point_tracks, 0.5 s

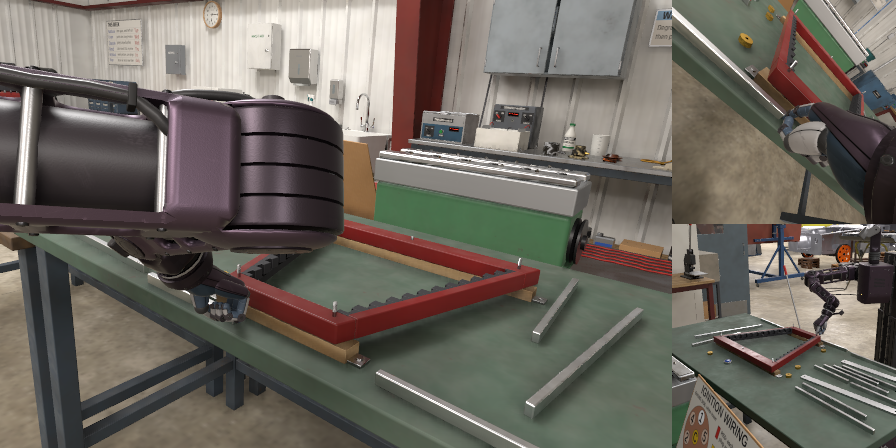R -164 149 629, -7 96 27, 59 -18 78, 0, tips 27 66 79, 24 92 102, 4 34 54, -9 31 49, -19 32 46. Base. Camera 335, 7 -96 -27
0: (213.8, 248.8, 0.597)
1: (208.1, 335.2, 0.621)
2: (219.9, 329.9, 0.637)
3: (0.027, 0.066, 0.079)
4: (0.024, 0.092, 0.102)
5: (0.004, 0.034, 0.054)
6: (-0.009, 0.031, 0.049)
7: (-0.019, 0.032, 0.046)
base: (0.000, 0.000, 0.000)

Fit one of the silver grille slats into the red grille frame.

0: (210.5, 237.7, 0.598)
1: (204.9, 324.4, 0.622)
2: (216.7, 319.3, 0.638)
6: (-0.008, 0.032, 0.050)
7: (-0.018, 0.031, 0.047)
